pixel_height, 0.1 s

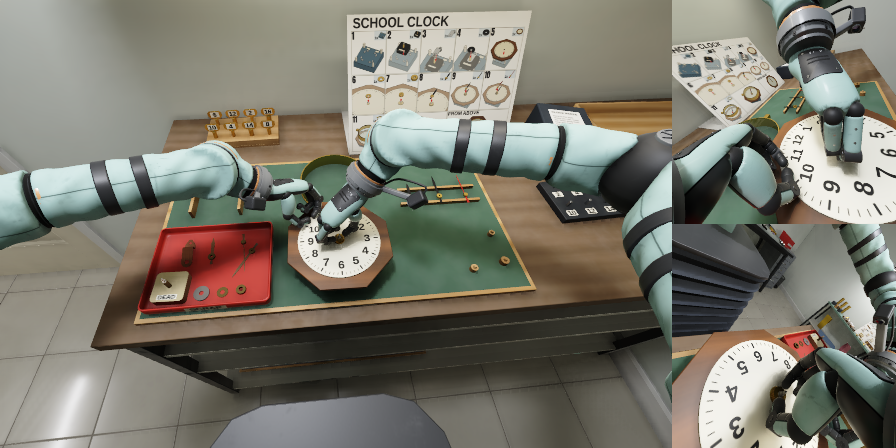R 10 452 291, 1 100 0, -89 0 -45, 6, tips 13 25 90, 15 51 91, 5 37 58. L -40 456 333, 39 87 -31, -64 1 -77, 0, tips 15 -31 90, 15 -48 91, 5 -37 62. Base. Head -5 46. Camera 520, 1 81 58, 100 -1 0

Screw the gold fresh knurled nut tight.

R337238067500545501494t502503498i500497499m500500500 L311220064500500500501t500501500i500500500m500500501 B500500500
